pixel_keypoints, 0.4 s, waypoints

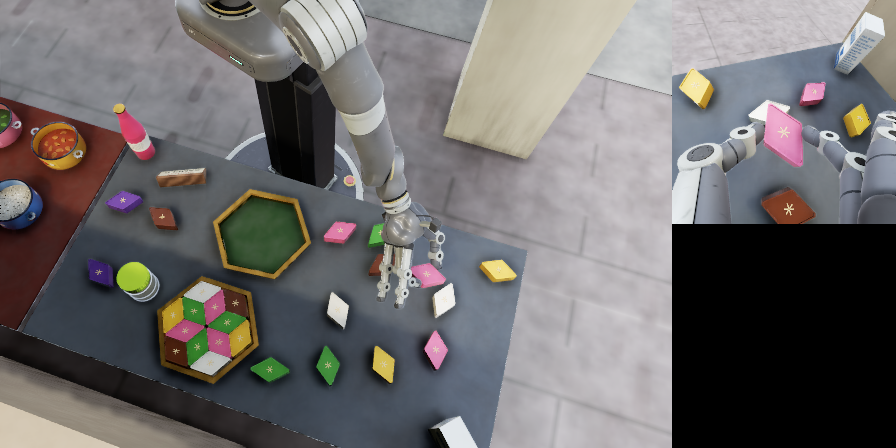R 205 108 1176, 40 83 39, -72 55 -42, 46, tips 0 -36 176, 30 116 165, 0 33 178, -30 116 165. Camera 2034, 2 -40 -92

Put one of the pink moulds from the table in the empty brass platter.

R514475515536536508519551516t500502500i500503497m500497499r500503497
